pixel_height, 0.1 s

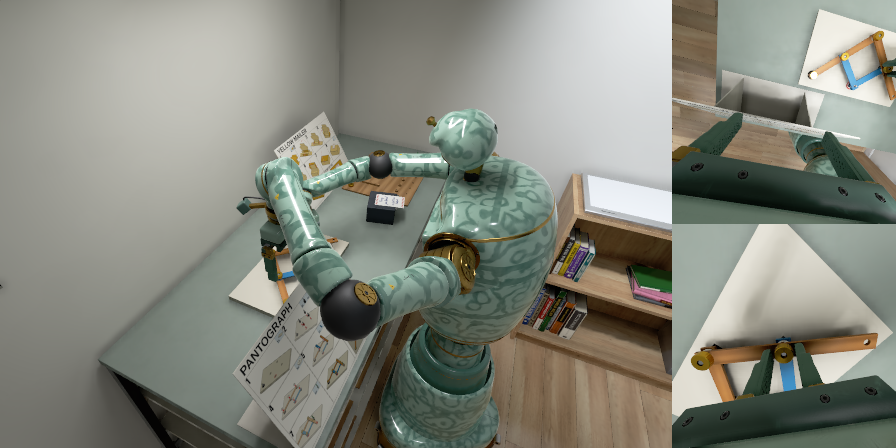R -108 873 975, 0 100 0, 90 0 43, 31. L -106 592 610, 0 100 0, 43 0 90, 110. Base. Camera 937, 0 63 78, 100 -1 0

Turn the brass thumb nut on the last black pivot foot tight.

R302242064500446500500 L286257345 B500500500
